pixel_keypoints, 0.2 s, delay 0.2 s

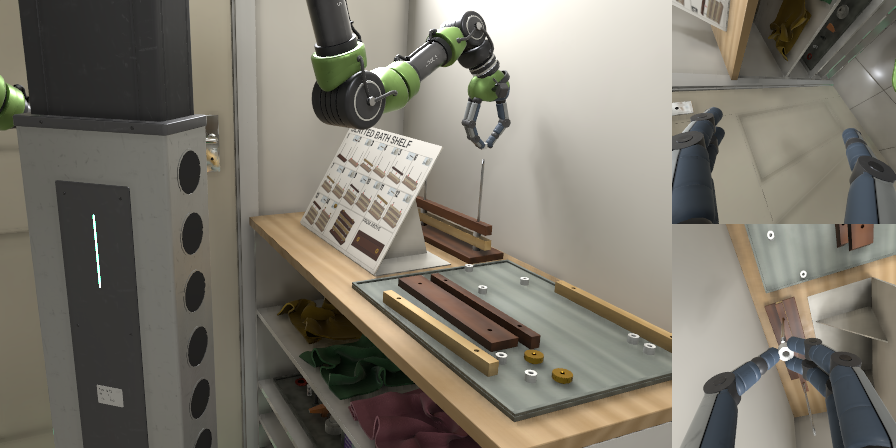R 323 -181 1392, -2 96 28, -97 4 -23, 6, tips 0 -13 145, 12 12 147, -12 8 146. L -417 13 1399, 33 43 84, -30 89 -34, 126, tips 0 75 145, 12 -74 147, -12 -74 147. Base. Camera 475, 2 -96 -28

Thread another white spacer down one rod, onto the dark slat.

R651302504651386503643386505t500508497i500491497m500496498 L276470500t500500500i500500500m500500500 B500500500
